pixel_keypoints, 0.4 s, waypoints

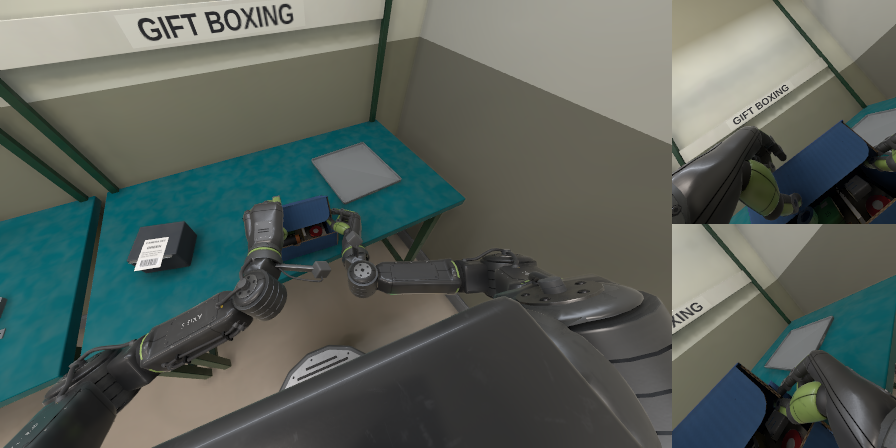R -21 -28 640, -75 -39 54, 65 -61 46, 0, tips 15 39 125, 16 56 126, 6 45 63, -10 43 56, -22 42 51. L -134 -19 535, -9 -15 99, 11 98 15, 32, tips 14 -12 125, 15 -76 125, 6 -44 74, -10 -41 66, -21 -39 60. Base. Head -20 53. Camera 585, 0 -59 -80

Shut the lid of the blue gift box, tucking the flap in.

R526509500488489497495480504t500490499i499509499m500498503r500498504l500498504 L433497504445500502442472504t502494500i500500500m500500500r500500499l500500500 B500500500
